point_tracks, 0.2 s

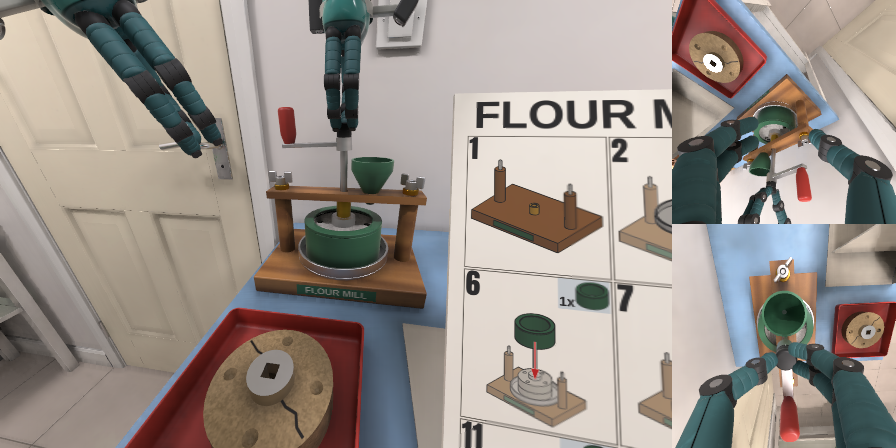R 14 -152 324, 1 91 41, -15 40 -90, 13, tips 0 -15 145, 12 13 146, -12 16 147. L -154 -98 241, 35 72 60, -59 -33 74, 55, tips 0 36 146, 12 -36 147, -12 -36 146. Base. Head -14 24. Camera 1066, 0 -91 -41
0: (345.5, 9.7, 0.275)
1: (345.8, 117.9, 0.339)
2: (343.3, 117.4, 0.309)
3: (0.000, -0.015, 0.145)
4: (0.012, 0.013, 0.146)
5: (-0.012, 0.016, 0.147)
10: (75.4, -21.6, 0.169)
11: (187.9, 131.0, 0.269)
12: (196.1, 133.3, 0.213)
13: (0.000, 0.036, 0.146)
14: (0.012, -0.036, 0.147)
15: (-0.012, -0.036, 0.146)
base: (0.000, 0.000, 0.000)
head: (-0.250, 0.420)

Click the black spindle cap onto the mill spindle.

0: (345.0, 19.6, 0.280)
1: (345.2, 124.4, 0.338)
2: (343.7, 124.5, 0.319)
3: (0.000, 0.014, 0.129)
4: (0.012, -0.009, 0.135)
5: (-0.012, -0.010, 0.135)
10: (77.1, -19.5, 0.170)
11: (188.4, 131.8, 0.270)
12: (196.6, 134.1, 0.214)
13: (0.000, 0.037, 0.146)
